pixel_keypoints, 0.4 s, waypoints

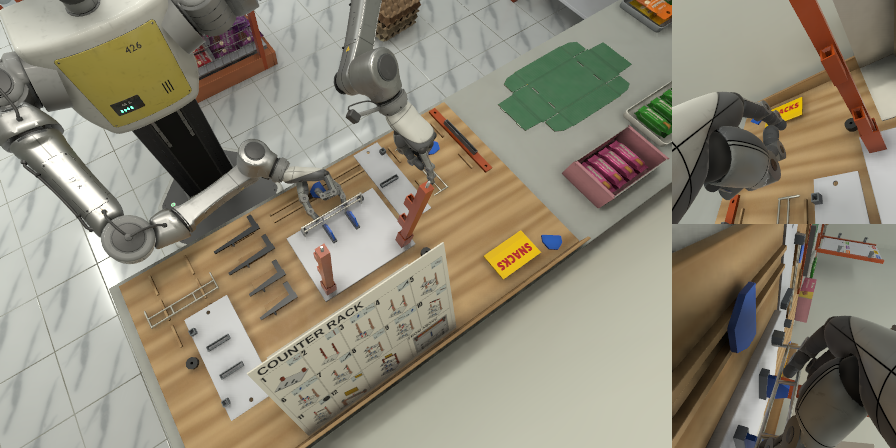R -18 -41 949, 48 87 13, 86 -49 12, 45, tips 12 8 134, 16 93 136, 7 47 80, -11 43 71. L 173 -144 849, 10 45 89, -80 -50 34, 0, tips 27 -85 102, 31 -118 131, 6 -44 70, -11 -41 63. Base. Camera 1701, -2 -38 -92

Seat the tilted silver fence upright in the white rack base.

R470416500484484500502469499t501504500i500496500m500500500r500500500 L575357500568405500575411500t500500501i500501500m501500499r500500500 B500500500
